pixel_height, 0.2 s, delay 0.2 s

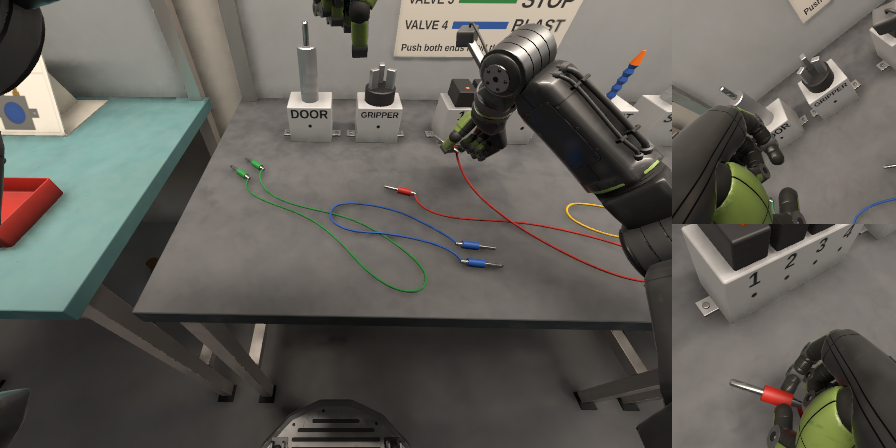R 232 337 479, -41 90 15, 83 30 46, 2, tips 17 35 106, 19 58 107, 6 45 63, -10 43 56, -22 42 50. L 27 125 391, 0 100 -1, 0 -1 -100, 12, tips 17 -27 106, 18 -66 108, 6 -43 74, -10 -40 66, -22 -39 60. Base. Head 0 49. Camera 391, 0 76 65, 100 0 0

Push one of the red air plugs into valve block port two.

R450153057501500500499t502509495i501492496m500500500r500500500l500500500 L359051269501500500501t500500500i500500500m500500500r499500500l500500500 B519508487 E500500
